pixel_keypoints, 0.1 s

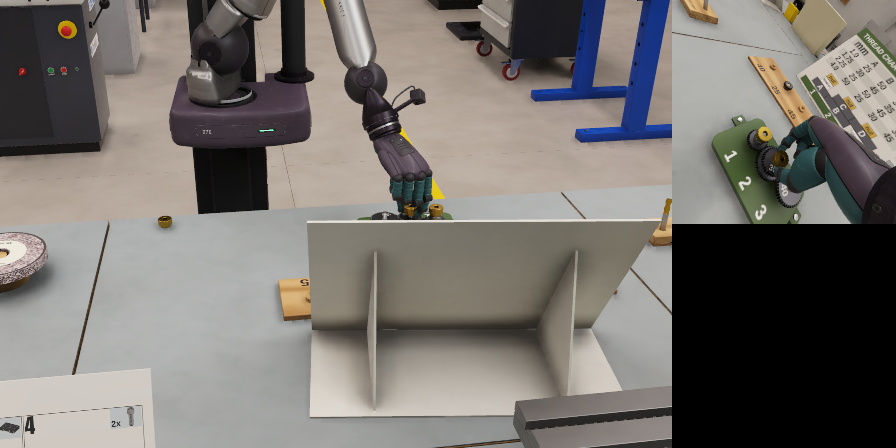R 133 -28 1423, 0 89 46, 60 37 -71, 9, tips 11 30 124, 20 63 125, 6 45 69, -10 42 62, -22 41 56. Base. Camera 699, 0 -88 -47

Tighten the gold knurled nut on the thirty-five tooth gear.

R575383500569472498577478502t508516495i498485495m500500500r500500500l500500500 B500500500
